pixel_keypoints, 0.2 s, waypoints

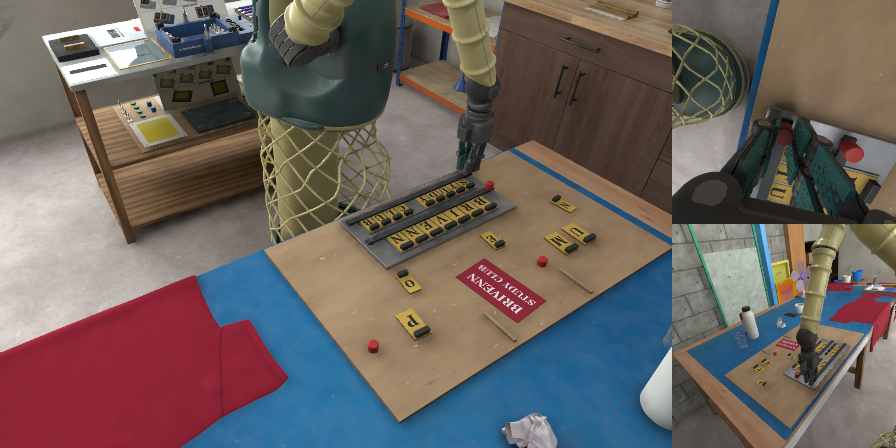R 369 -166 1432, 0 77 64, 54 54 -65, 18. Base. Camera 845, 0 -77 -64

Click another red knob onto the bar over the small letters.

R638356503628410499632416507 B500500500
